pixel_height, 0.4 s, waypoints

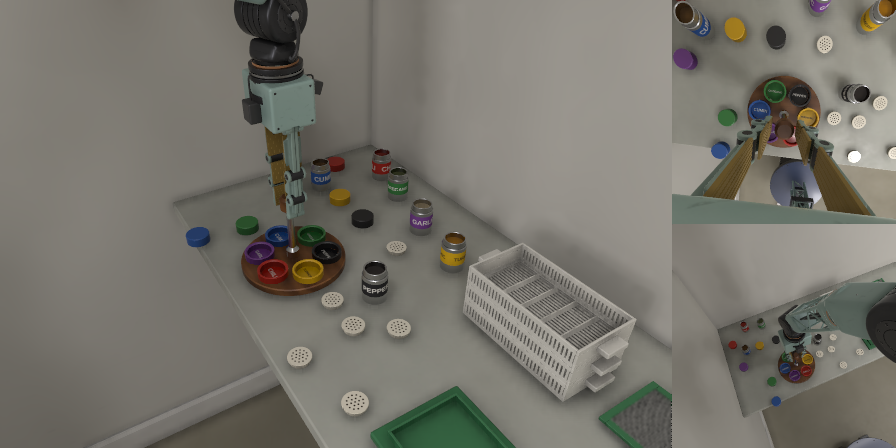R -105 540 871, 0 100 0, 50 0 -87, 45. Camera 694, -2 57 82, 100 3 0

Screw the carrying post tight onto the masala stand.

R287197155501498500459
